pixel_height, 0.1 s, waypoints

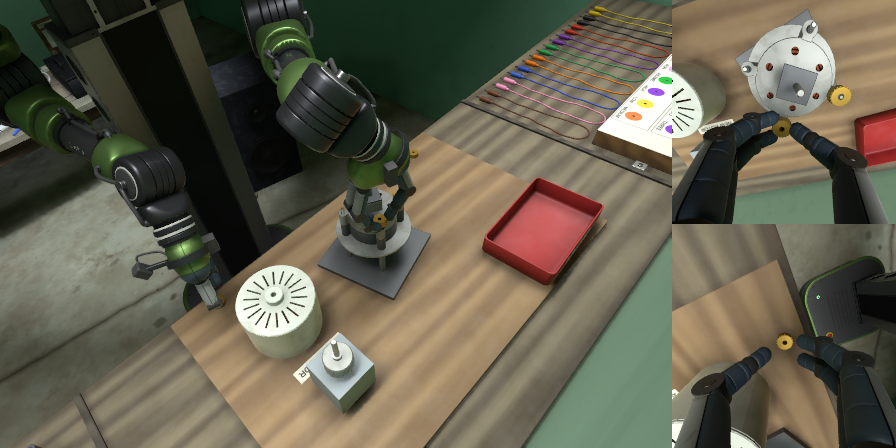R -286 603 387, -1 100 2, -44 -3 90, 27, tips 0 -23 145, 12 22 147, -12 22 146. L 15 490 433, 0 100 0, 91 0 40, 11, tips 0 14 145, 12 -14 147, -12 -13 146. Base. Camera 658, -9 75 65, 99 11 0

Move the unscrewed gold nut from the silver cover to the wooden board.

R212290055500500500499t500500500i500500500m500500500 L380208185500501501489t500492497i500508497m500506497 B500500500
